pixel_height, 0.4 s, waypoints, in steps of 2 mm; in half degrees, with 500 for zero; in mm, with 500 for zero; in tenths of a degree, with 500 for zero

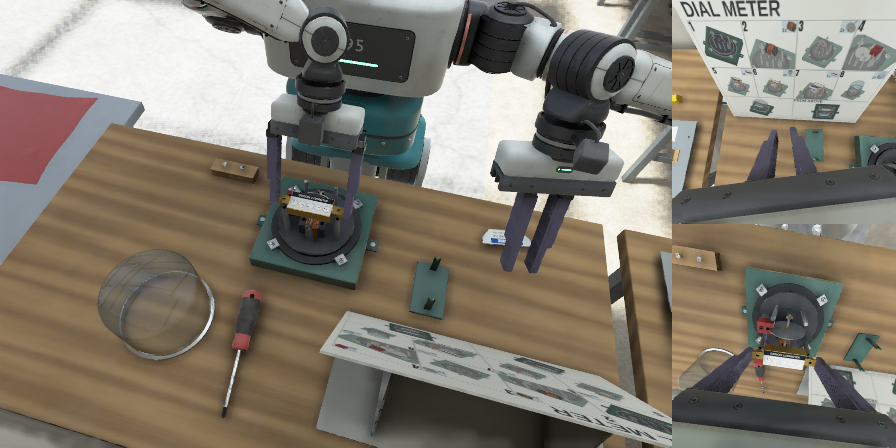R -34 567 412, -9 93 -35, 97 0 -24, 114. L 259 511 274, -2 92 -38, -100 0 6, 22. Base. Camera 1586, 1 84 54, 100 -1 0

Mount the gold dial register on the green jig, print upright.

R310202508500500500490 L519260537 B500500500
